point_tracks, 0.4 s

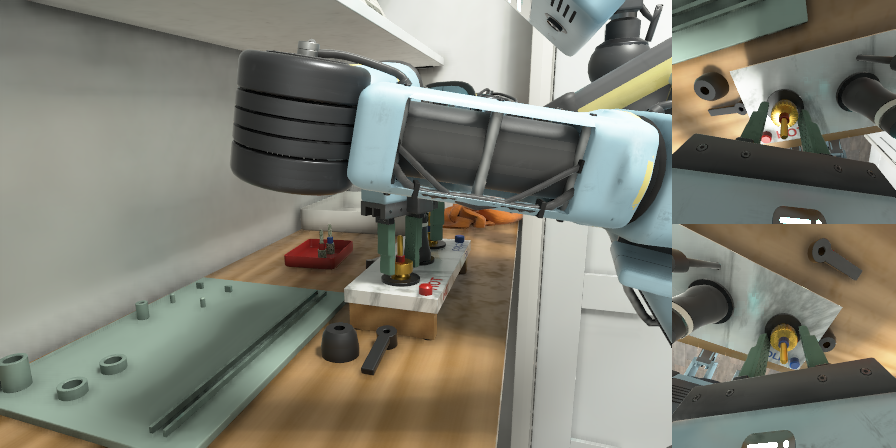R 172 12 852, 4 98 22, -24 -20 95, 42. L 92 54 668, 2 98 21, 76 -15 64, 42. Base. Camera 287, -3 -98 -21
0: (429.6, 163.8, 0.825)
1: (436.7, 233.3, 0.822)
2: (421.9, 226.0, 0.881)
10: (399.8, 177.6, 0.643)
11: (413.1, 256.6, 0.688)
12: (384.2, 265.4, 0.649)
base: (0.000, 0.000, 0.000)

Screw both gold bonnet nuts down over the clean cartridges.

0: (429.3, 163.9, 0.826)
1: (440.4, 230.4, 0.842)
2: (417.8, 228.9, 0.861)
10: (400.0, 177.5, 0.644)
11: (397.2, 256.7, 0.690)
12: (401.3, 265.0, 0.648)
